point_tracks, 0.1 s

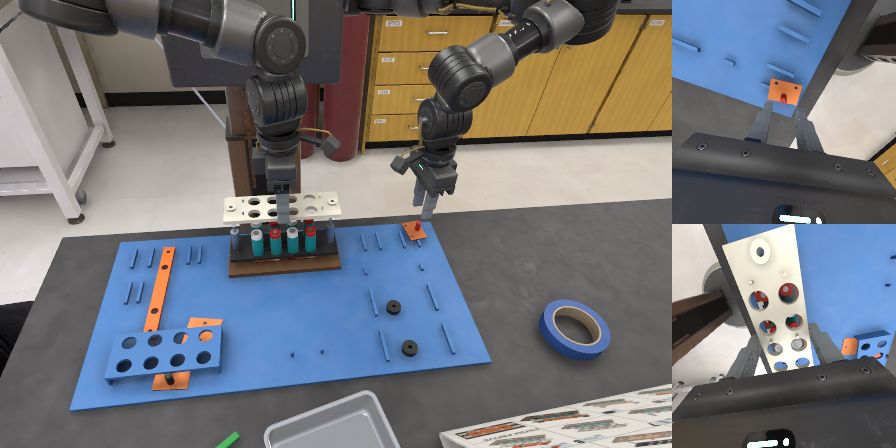R -98 -38 777, -5 73 68, 15 68 -72, 66. L 181 -36 890, -5 73 68, -29 -66 69, 31. Base. Camera 662, 5 -72 -69
0: (278.5, 146.4, 0.695)
1: (280.0, 187.7, 0.808)
2: (282.6, 218.2, 0.746)
10: (433.2, 158.2, 0.808)
11: (416.4, 198.3, 0.907)
12: (426.9, 214.0, 0.872)
base: (0.000, 0.000, 0.000)

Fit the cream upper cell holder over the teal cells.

0: (278.9, 152.4, 0.705)
1: (280.4, 193.8, 0.814)
2: (282.8, 220.8, 0.760)
10: (433.4, 158.6, 0.807)
11: (416.5, 198.7, 0.907)
12: (427.1, 214.3, 0.872)
